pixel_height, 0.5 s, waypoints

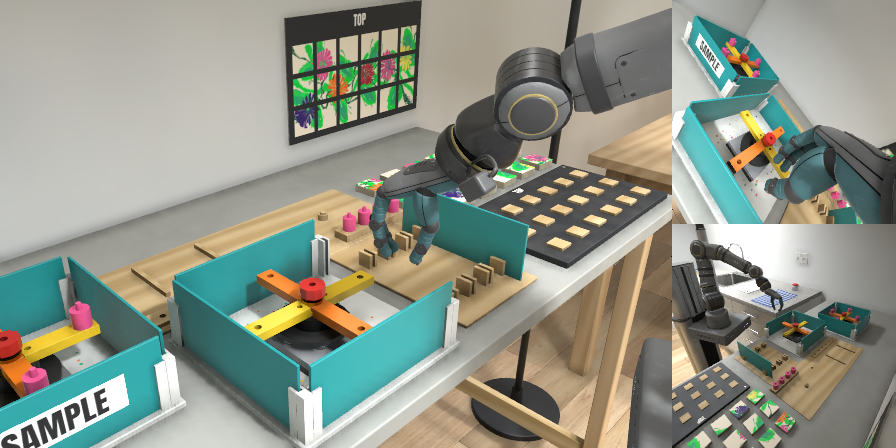R 71 322 607, -3 100 3, -82 -5 57, 19, tips 13 24 105, 20 55 105, 6 55 106. Base. Camera 478, 0 43 90, 100 0 0

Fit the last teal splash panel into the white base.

R437197157499424498501t500500500i500500500m500500500 B500500500
